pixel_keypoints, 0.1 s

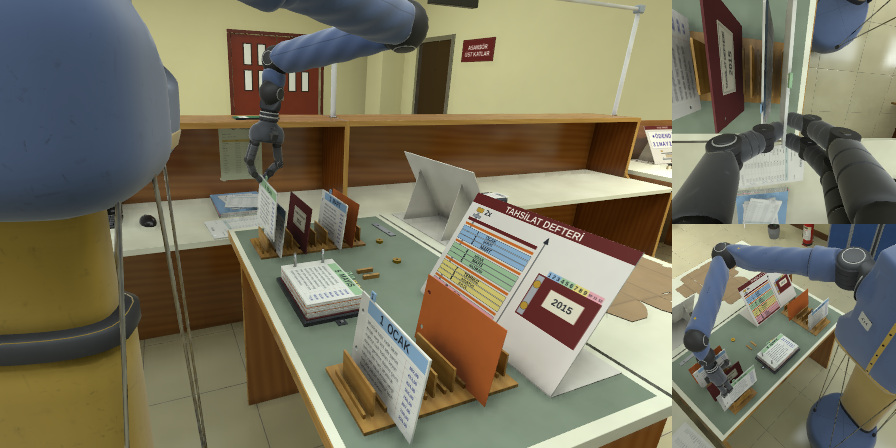R -242 -157 1361, -16 94 28, -91 -3 -42, 0, tips 0 -10 176, 15 10 178, -15 10 178. Base. Camera 1333, 3 -94 -33

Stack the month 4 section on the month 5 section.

R434352471433410470427409470t500523488i500482491m500483492 B500500500
